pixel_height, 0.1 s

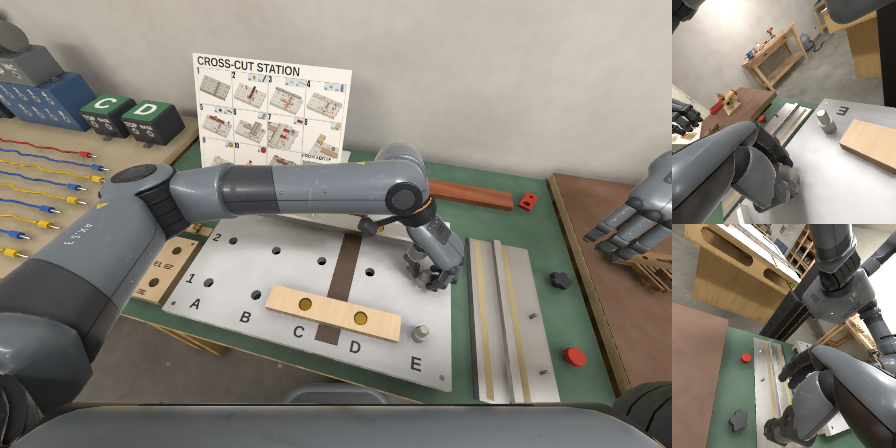R 472 359 242, -1 100 0, -76 -1 -65, 53, tips 17 12 124, 27 81 125, 6 81 125, -16 81 121. L 167 452 215, 0 100 -4, -82 2 57, 15, tips 17 -30 123, 25 -62 125, 6 -60 124, -13 -55 121. Base. Head 0 53. Camera 534, 0 80 60, 100 0 0

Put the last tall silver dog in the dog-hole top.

R619237174t500500500i500500500m500500500r500500500 L422277076500500500485t503485496i499512496m500504499r500500500 B500500500 E501500
